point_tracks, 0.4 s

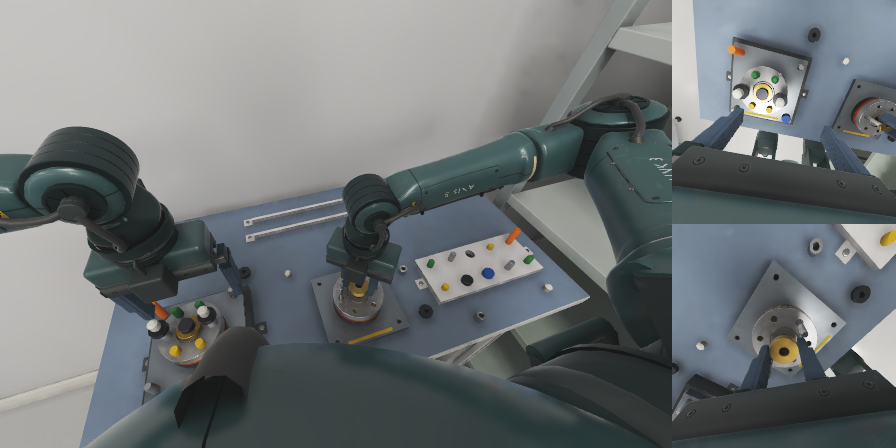R 44 113 499, 0 67 74, 93 28 -25, 37. L -198 101 367, 0 67 74, 95 -23 20, 107. Base. Camera 530, 0 -67 -74
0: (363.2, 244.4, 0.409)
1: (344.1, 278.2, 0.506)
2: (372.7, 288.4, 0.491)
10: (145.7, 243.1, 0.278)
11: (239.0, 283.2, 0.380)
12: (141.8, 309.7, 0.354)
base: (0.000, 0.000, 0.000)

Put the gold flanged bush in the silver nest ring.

0: (362.8, 249.4, 0.419)
1: (346.5, 282.5, 0.514)
2: (369.6, 290.8, 0.502)
